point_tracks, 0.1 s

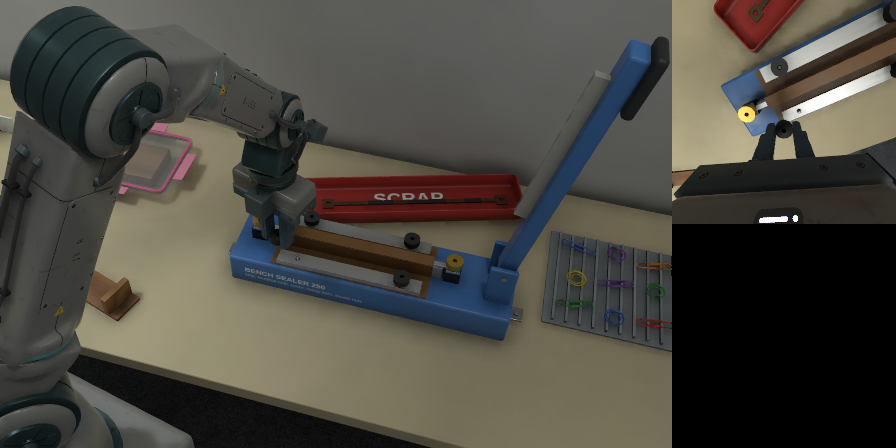R -86 15 1104, -1 66 75, 82 44 -38, 23. Base. Camera 951, 2 -66 -75
0: (272.2, 174.8, 1.014)
1: (264.8, 226.7, 1.112)
2: (288.2, 239.7, 1.096)
base: (0.000, 0.000, 0.000)

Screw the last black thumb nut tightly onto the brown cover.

0: (290.5, 178.5, 1.010)
1: (287.6, 233.9, 1.104)
2: (298.9, 239.5, 1.097)
